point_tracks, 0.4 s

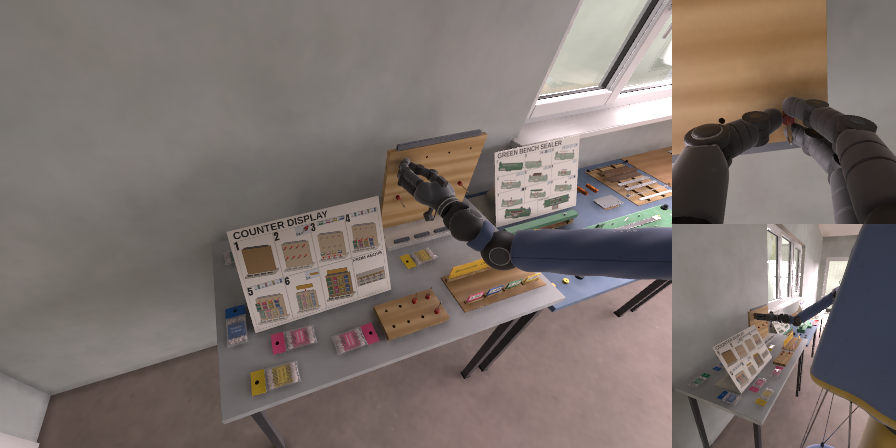R 219 -167 897, -35 -65 68, -92 11 -37, 0, tips 0 -13 176, 15 8 178, -15 11 178. Base. Camera 1592, -1 -71 -70
0: (431.3, 189.9, 0.815)
1: (411.4, 166.6, 0.900)
2: (405.8, 166.9, 0.893)
3: (0.000, -0.013, 0.176)
4: (0.015, 0.008, 0.178)
5: (-0.015, 0.011, 0.178)
base: (0.000, 0.000, 0.000)

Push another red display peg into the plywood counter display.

0: (429.0, 187.4, 0.822)
1: (409.4, 164.5, 0.907)
2: (403.8, 164.8, 0.900)
3: (0.000, -0.011, 0.176)
4: (0.015, 0.007, 0.177)
5: (-0.015, 0.008, 0.177)
